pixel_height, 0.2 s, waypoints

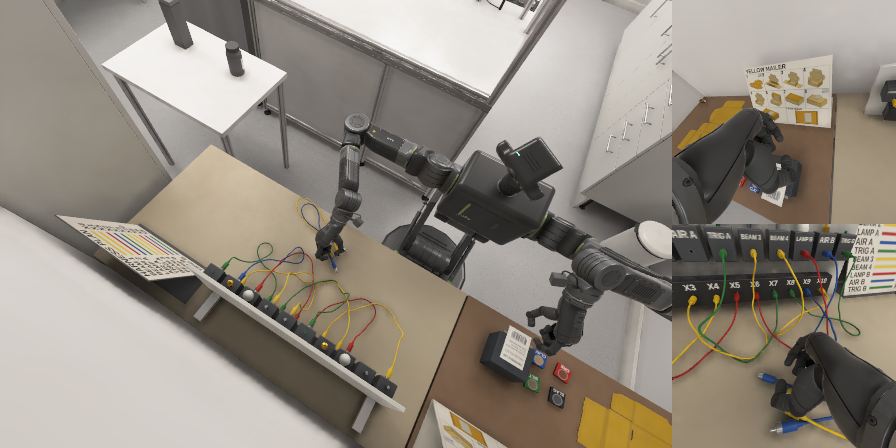R 82 1069 388, 23 85 -48, -90 0 -44, 13, tips 17 27 106, 17 66 108, 6 44 74, -10 40 66, -21 39 59. L 564 784 101, -28 96 -2, -7 0 100, 12, tips 17 -28 107, 17 -66 108, 6 -43 74, -10 -40 66, -21 -39 59. Base. Camera 1105, 8 89 44, 100 -9 0

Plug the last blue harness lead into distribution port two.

R332263015500500500499t500500500i500500500m500500500r500500500l500500500 L530332321500500500501t500500500i500500500m500499500r500501499l500500499 B500500500
